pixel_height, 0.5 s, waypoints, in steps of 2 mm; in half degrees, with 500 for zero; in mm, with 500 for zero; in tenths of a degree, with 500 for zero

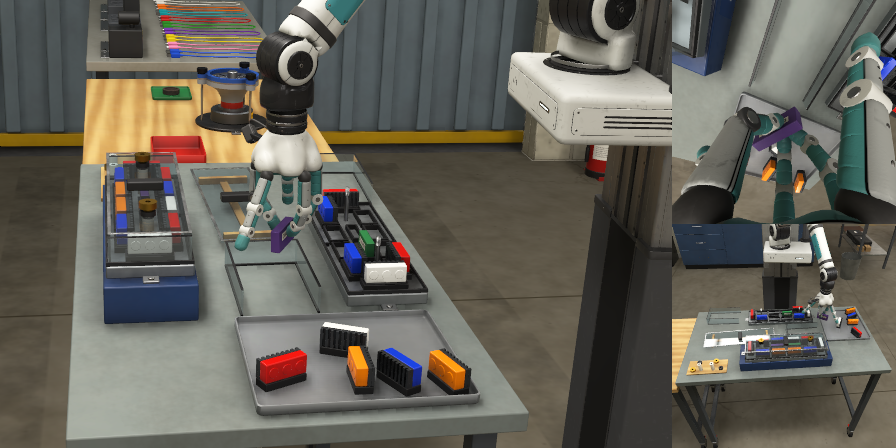R -46 586 1571, 3 100 2, 96 -2 -29, 10, tips 0 -14 146, 101 -33 140, 7 11 146, -7 11 146, -99 -32 141. Base. Camera 1583, 2 35 94, 100 -5 0

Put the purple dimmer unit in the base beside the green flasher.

R310198504507590498490t500516490i500500500m493489492r508487491l499499499 B500500500
